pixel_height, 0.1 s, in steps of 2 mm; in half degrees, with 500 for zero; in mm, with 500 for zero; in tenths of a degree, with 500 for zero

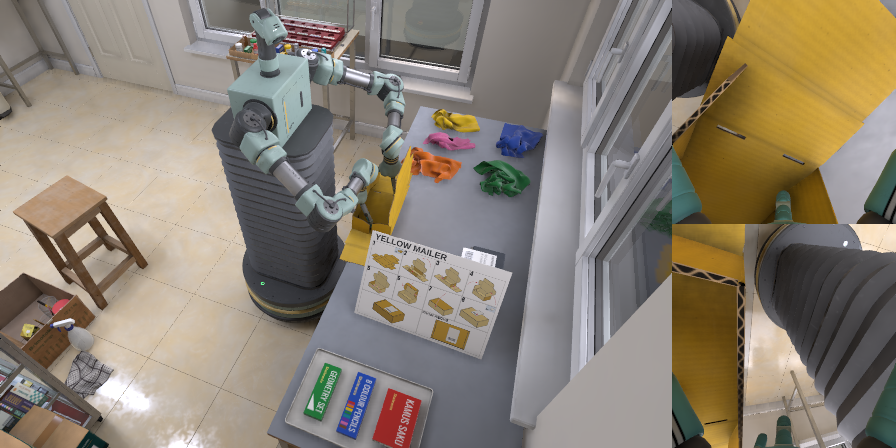R 15 1261 1202, -25 96 12, -73 -27 64, 142, tips 0 -109 127, 96 55 129, -95 55 129. L 191 1270 1353, 3 100 9, 74 -8 66, 142, tips 0 109 127, 93 -54 130, -94 -55 130. Base. Camera 2036, -2 75 67, 100 3 0

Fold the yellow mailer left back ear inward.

R347211382507497511500t500502502i499499500m499500499 L386180386506499497500t500501500i501498498m496500497 B500500500
